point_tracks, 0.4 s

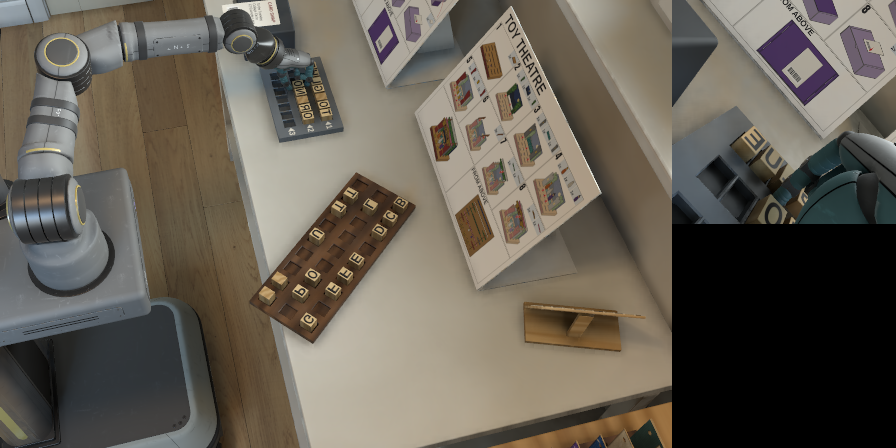R -78 -288 1645, 2 53 84, 96 -24 13, 15, tips 13 21 105, 13 58 106, 6 38 53. Base. Camera 1255, 3 -54 -84
0: (293.4, 40.5, 1.544)
1: (289.1, 84.8, 1.643)
2: (305.5, 81.1, 1.647)
3: (0.013, 0.021, 0.105)
4: (0.013, 0.058, 0.106)
5: (0.006, 0.038, 0.053)
base: (0.000, 0.000, 0.000)

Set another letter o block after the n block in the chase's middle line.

0: (293.2, 37.6, 1.537)
1: (288.1, 82.4, 1.636)
2: (306.3, 78.3, 1.641)
3: (0.014, 0.018, 0.105)
4: (0.013, 0.057, 0.106)
5: (0.006, 0.038, 0.052)
